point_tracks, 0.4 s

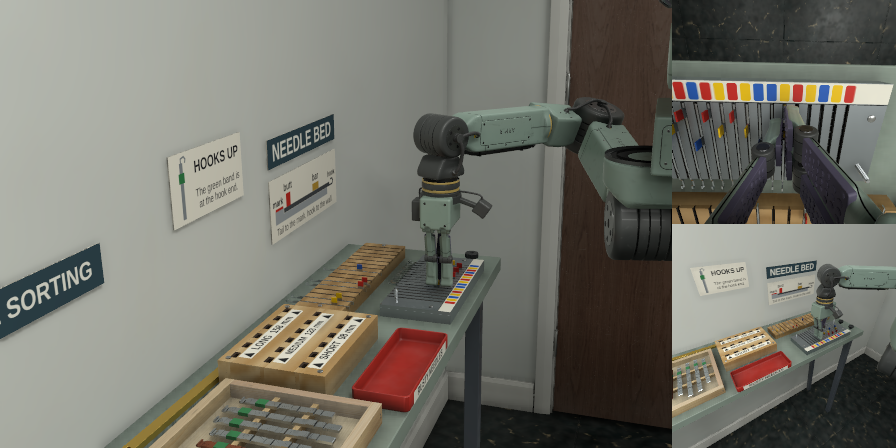R 181 89 1388, 3 96 28, -35 27 -90, 1. Base. Camera 523, -3 -96 -28
0: (439.6, 207.8, 1.355)
1: (440.6, 272.6, 1.397)
2: (437.8, 276.5, 1.379)
base: (0.000, 0.000, 0.000)

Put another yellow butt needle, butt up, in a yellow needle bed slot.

0: (439.7, 208.4, 1.355)
1: (441.3, 272.4, 1.402)
2: (437.2, 278.1, 1.375)
